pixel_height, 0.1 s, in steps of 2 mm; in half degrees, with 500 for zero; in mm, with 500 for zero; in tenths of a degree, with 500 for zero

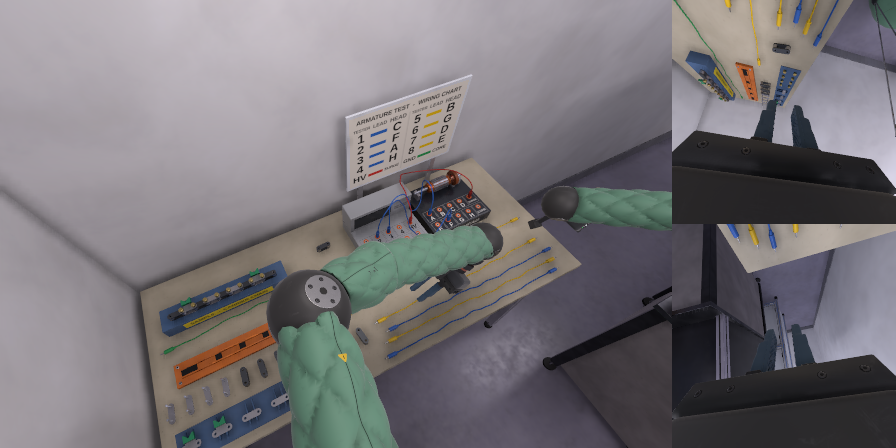R 673 820 575, 64 71 30, -42 0 91, 22. L 185 821 346, -64 71 -31, 44 0 -90, 22. Base. Camera 1867, -3 82 57, 100 4 0

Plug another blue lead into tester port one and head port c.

R571216522500500500500 L417290522500500500500 B500500500
